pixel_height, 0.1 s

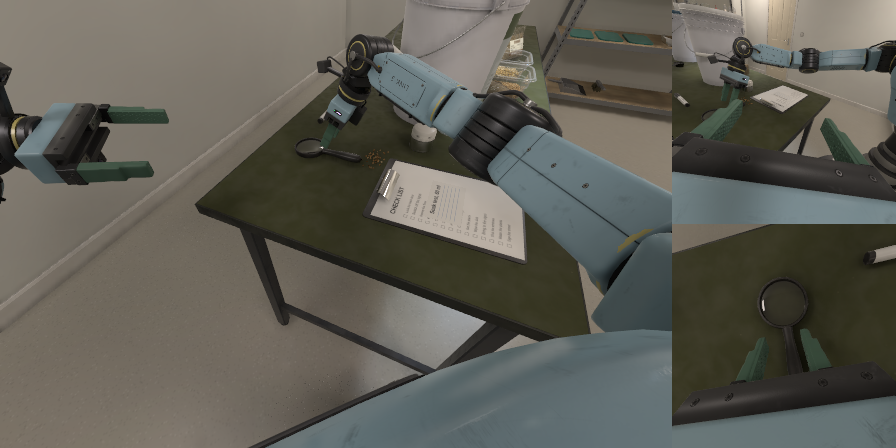R -15 362 612, -39 91 16, 39 0 92, 46. L -263 206 340, 97 10 20, 19 10 -98, 110. Camera 418, 0 75 66, 100 0 0

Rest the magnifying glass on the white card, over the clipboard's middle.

R330143035500502500500 L149140212
